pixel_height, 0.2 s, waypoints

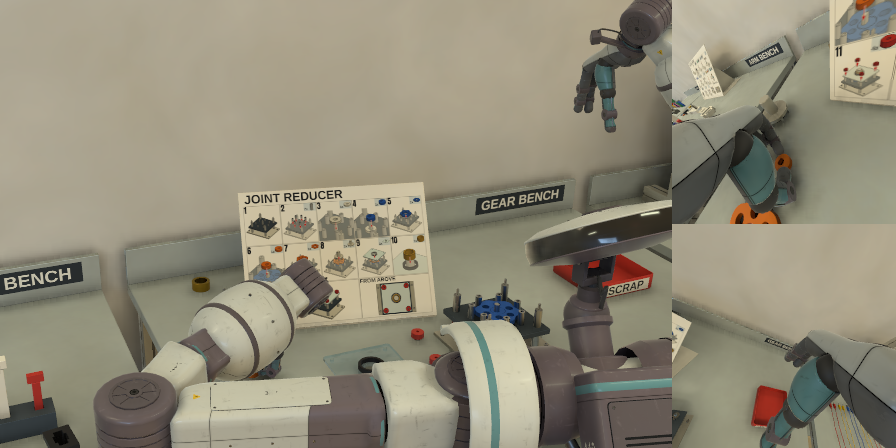R 550 500 1776, 0 100 0, -14 0 99, 119, tips 21 -13 152, 30 130 154, 6 130 155. L -149 956 1481, -1 100 0, 94 1 -34, 12, tips 24 -34 133, 26 -79 135, 9 -54 92. Base. Camera 959, 1 39 92, 100 -2 0

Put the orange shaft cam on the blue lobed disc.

R595113459m500500500 L249371005500500500495t500496499i500503499m500500496 B500500500
